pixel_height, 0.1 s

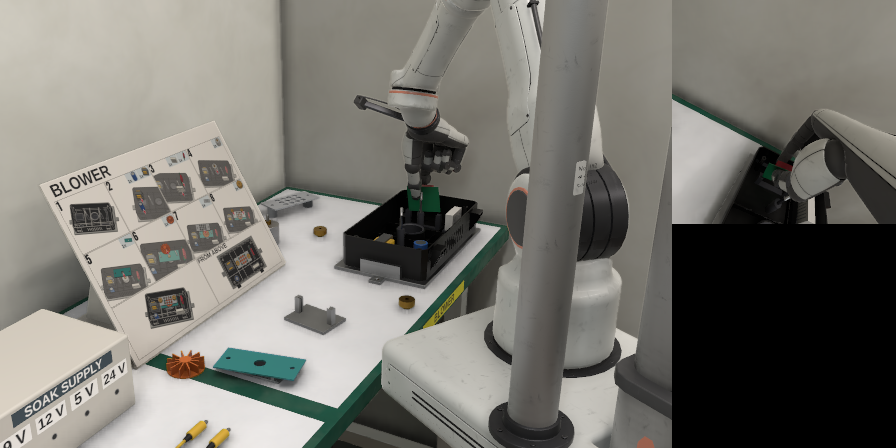R 175 538 1553, -5 99 15, 52 -10 85, 0, tips 21 50 176, 23 80 178, 9 64 89, -15 61 80, -31 59 72. Camera 632, 0 37 93, 100 0 0

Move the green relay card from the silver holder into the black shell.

R419188091500500500499t501515495i502485495m500499500r500500500l501500500
